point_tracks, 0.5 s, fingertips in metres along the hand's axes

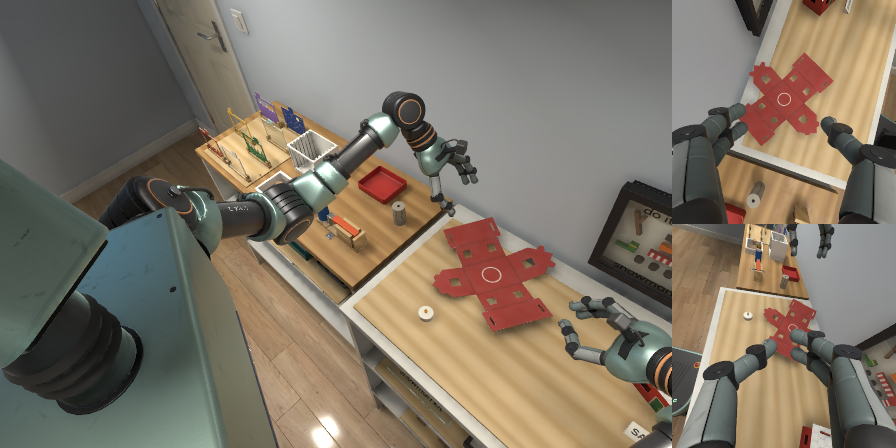R 391 155 684, -24 -20 95, 70 -71 2, 14, tips 0 -16 146, 12 15 147, -12 15 147. L 275 -67 930, 60 68 42, -54 73 -42, 83, tips 0 50 145, 12 -50 147, -12 -50 147. Base. Camera 982, -18 -65 -74
0: (642.8, 354.7, 0.570)
1: (567.1, 325.4, 0.684)
2: (581.3, 310.5, 0.684)
3 thumb: (0.000, -0.016, 0.146)
4 index: (0.012, 0.015, 0.147)
5 middle: (-0.012, 0.015, 0.147)
10: (431.2, 152.1, 0.880)
11: (448.8, 209.2, 0.908)
12: (467.8, 176.9, 0.952)
13 thumb: (0.000, 0.050, 0.145)
14 index: (0.012, -0.050, 0.147)
15 middle: (-0.012, -0.050, 0.147)
base: (0.000, 0.000, 0.000)

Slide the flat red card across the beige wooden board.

0: (639.9, 350.9, 0.574)
1: (565.0, 322.9, 0.687)
2: (579.4, 307.8, 0.688)
3 thumb: (0.000, -0.017, 0.146)
10: (430.3, 151.4, 0.886)
11: (447.9, 208.3, 0.913)
12: (466.9, 176.1, 0.957)
base: (-0.001, -0.004, -0.012)
